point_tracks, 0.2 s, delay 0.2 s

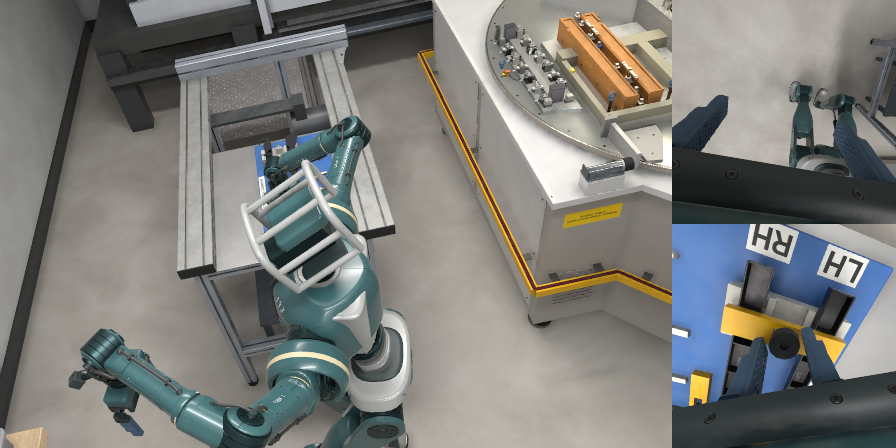R -162 -37 2091, 15 67 73, -75 56 -36, 37. L -391 366 1260, 14 67 73, 7 -74 67, 110. Base. Camera 1560, -14 -67 -73
0: (279.6, 187.0, 2.003)
1: (293.8, 207.5, 2.101)
2: (280.8, 216.8, 2.081)
10: (121.4, 373.1, 1.173)
11: (152.6, 373.1, 1.304)
12: (135.2, 432.6, 1.217)
base: (0.000, 0.000, 0.000)

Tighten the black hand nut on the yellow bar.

0: (279.5, 187.1, 2.003)
1: (291.3, 208.6, 2.099)
2: (283.0, 215.7, 2.083)
